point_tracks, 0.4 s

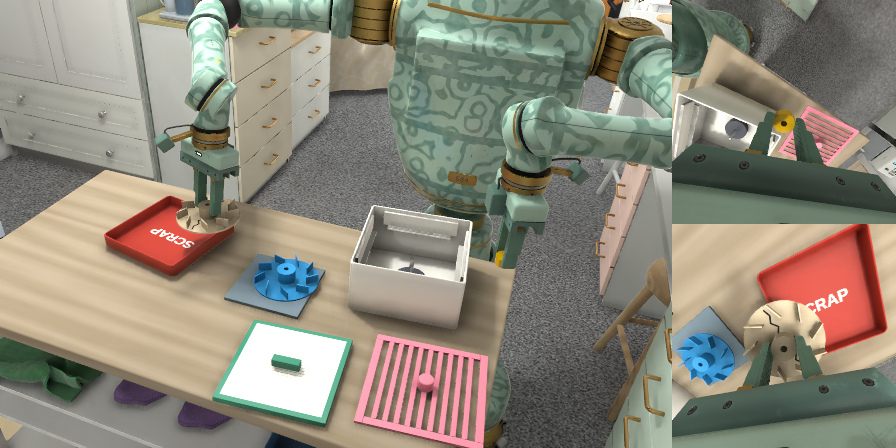R -239 -37 1105, -13 88 46, -75 -39 53, 33. L 262 45 912, -4 83 55, 0 55 -83, 28. Base. Camera 693, 3 -83 -56
0: (208.8, 142.8, 1.050)
1: (216.0, 208.5, 1.091)
2: (198.2, 198.1, 1.119)
10: (521.8, 184.6, 0.846)
11: (509.2, 261.8, 0.892)
12: (501.7, 243.2, 0.932)
base: (0.000, 0.000, 0.000)

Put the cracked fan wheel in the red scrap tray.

0: (173.5, 145.0, 1.071)
1: (178.4, 209.1, 1.113)
2: (166.7, 198.4, 1.142)
10: (521.8, 184.5, 0.846)
11: (508.7, 260.5, 0.894)
12: (502.1, 244.1, 0.930)
